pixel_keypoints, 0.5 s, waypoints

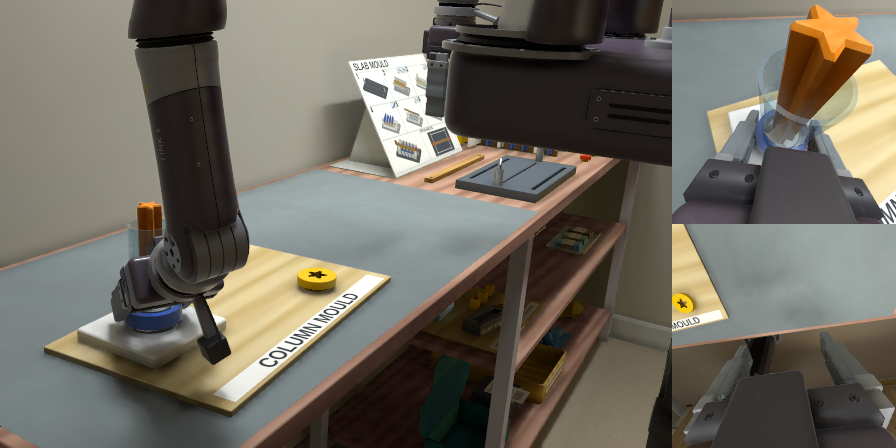R 179 -191 1147, -5 95 31, 49 -24 84, 94. L -219 92 847, -44 33 83, 85 -13 51, 66. Base. Camera 410, 5 -95 -31

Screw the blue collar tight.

R616206500595327500621316500 L316585488351622487285628517 B500500500
